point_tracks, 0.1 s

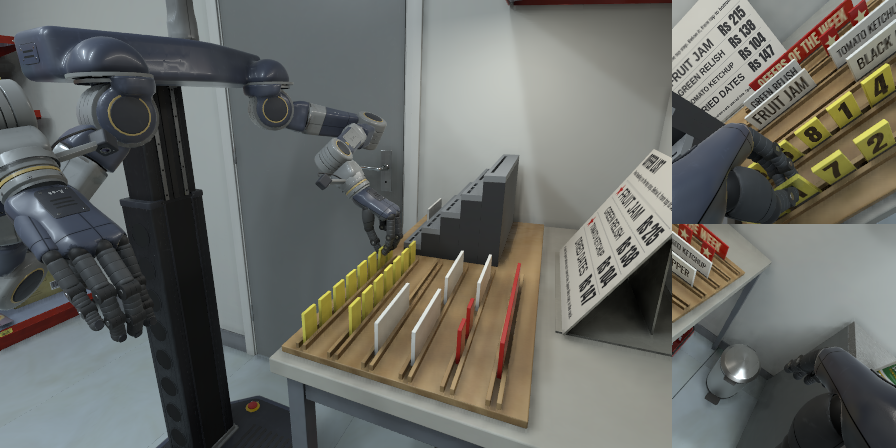R -251 91 428, 3 96 29, 88 11 -46, 96, tips 15 -12 123, 21 106 124, 4 106 125, -13 107 122, -28 104 102. L 106 54 882, 10 96 26, -87 -5 49, 2, tips 15 -39 124, 24 -55 125, 7 -55 125, -10 -41 58, -21 -40 53. Base. Camera 378, -3 -96 -29
0: (82.7, 199.7, 0.393)
1: (76.8, 295.3, 0.455)
2: (141.4, 317.2, 0.401)
3: (0.015, -0.012, 0.123)
4: (0.021, 0.106, 0.124)
5: (0.004, 0.106, 0.125)
6: (-0.013, 0.107, 0.122)
7: (-0.028, 0.104, 0.102)
10: (378.0, 195.3, 0.851)
11: (377.2, 246.6, 0.887)
12: (386.0, 247.3, 0.877)
13: (0.015, -0.039, 0.124)
14: (0.024, -0.055, 0.125)
15: (0.007, -0.055, 0.125)
16: (-0.010, -0.041, 0.058)
17: (-0.021, -0.040, 0.053)
base: (0.000, 0.000, 0.000)

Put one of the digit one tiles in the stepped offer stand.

0: (82.9, 199.5, 0.393)
1: (76.9, 295.1, 0.455)
2: (141.4, 317.0, 0.401)
10: (378.1, 186.0, 0.845)
11: (377.7, 238.1, 0.882)
12: (385.9, 238.6, 0.872)
13: (0.016, -0.050, 0.121)
14: (0.023, -0.050, 0.124)
15: (0.006, -0.049, 0.122)
16: (-0.010, -0.041, 0.057)
17: (-0.021, -0.040, 0.052)
